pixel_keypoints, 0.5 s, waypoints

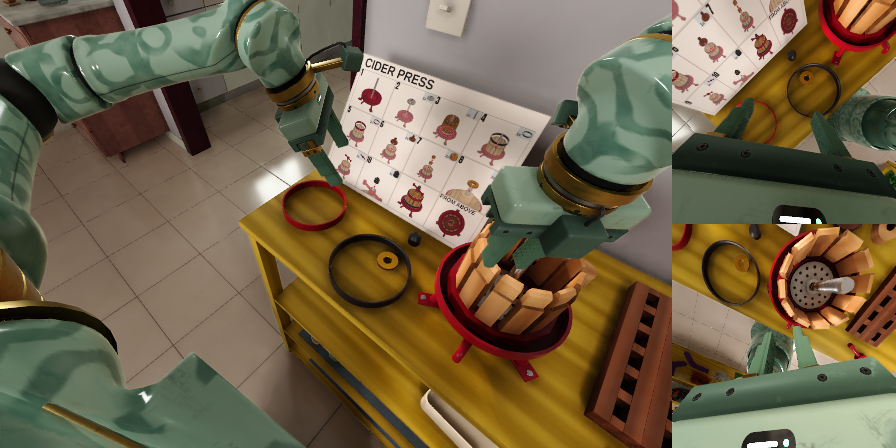R 196 37 362, -2 57 82, 100 5 -1, 26. L 2 -108 518, 44 56 71, -13 82 -56, 80. Base. Camera 1331, 0 -66 -75

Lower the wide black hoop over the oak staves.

R593488707550553668583551675 L498346627499463603533417574 B500500500
